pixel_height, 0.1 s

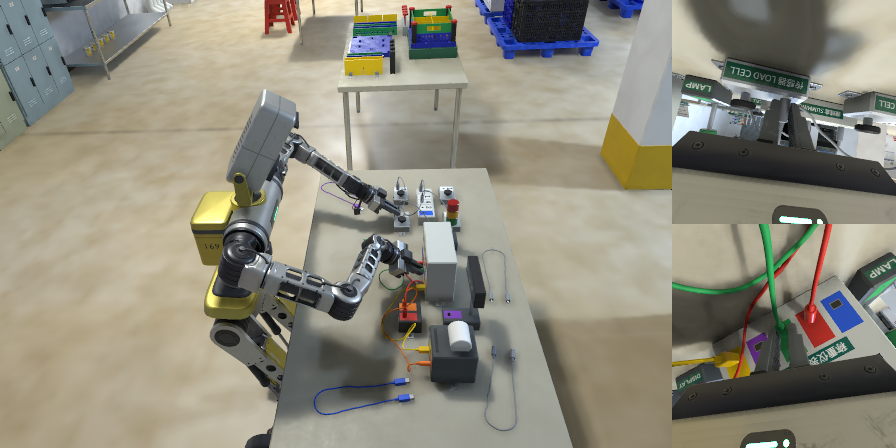R 201 1158 1256, 73 67 16, 8 -31 95, 12. L 160 1159 1598, 80 59 -6, 8 0 100, 13. Base. Camera 1208, -4 60 80, 100 7 0

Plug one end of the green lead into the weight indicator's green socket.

R418269049500501497488 L397208061500500500487 B500500500
